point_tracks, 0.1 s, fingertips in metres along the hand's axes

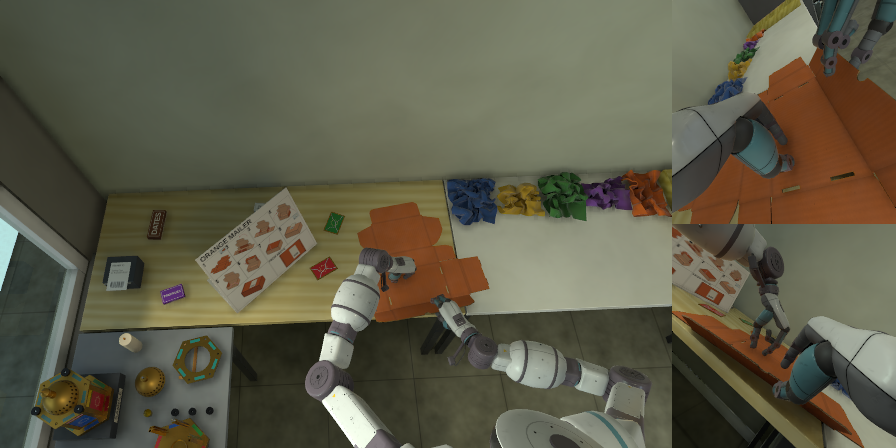R 372 307 1780, -24 -9 97, -34 -92 -17, 17, tips 21 30 154, 23 80 155, 9 55 93. L 252 209 1876, 2 47 88, -93 32 -15, 10, tips 22 -37 153, 23 -79 155, 8 -55 93. Base. Camera 2578, -1 -47 -88
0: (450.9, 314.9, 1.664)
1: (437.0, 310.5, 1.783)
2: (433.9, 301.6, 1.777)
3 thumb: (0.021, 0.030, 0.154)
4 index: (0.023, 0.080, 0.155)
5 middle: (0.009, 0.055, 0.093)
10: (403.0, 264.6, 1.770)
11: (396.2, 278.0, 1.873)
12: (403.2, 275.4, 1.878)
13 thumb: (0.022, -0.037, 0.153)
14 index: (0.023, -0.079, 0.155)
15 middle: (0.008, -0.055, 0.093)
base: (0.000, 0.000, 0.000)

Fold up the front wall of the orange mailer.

0: (448.8, 305.6, 1.662)
1: (435.2, 302.2, 1.780)
2: (433.4, 297.3, 1.778)
3 thumb: (0.022, 0.040, 0.152)
4 index: (0.023, 0.081, 0.155)
5 middle: (0.008, 0.055, 0.093)
10: (402.9, 266.0, 1.781)
11: (395.2, 279.7, 1.884)
12: (403.3, 276.7, 1.890)
13 thumb: (0.022, -0.036, 0.153)
14 index: (0.021, -0.088, 0.156)
15 middle: (0.008, -0.054, 0.092)
